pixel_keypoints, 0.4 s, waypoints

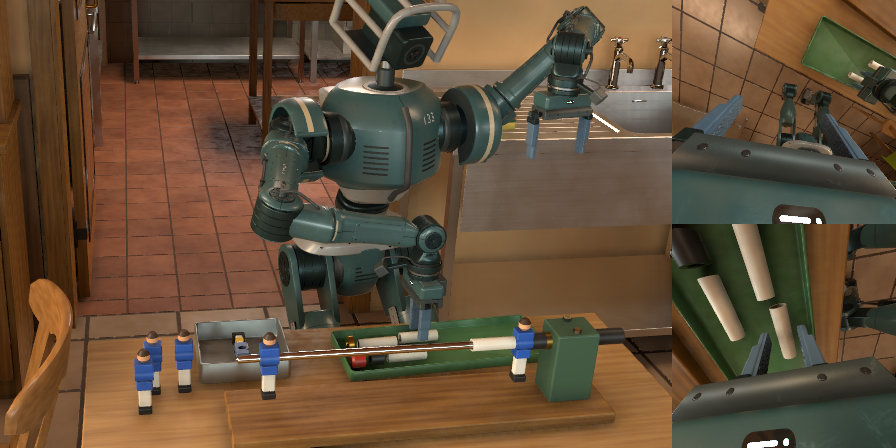R 167 211 1963, -4 92 39, -26 -38 89, 38. L 447 -151 1983, -5 92 39, -91 12 -39, 110. Base. Camera 984, 5 -92 -39

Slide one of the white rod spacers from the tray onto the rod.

R585583502586673502576652502 L725302500 B500500500
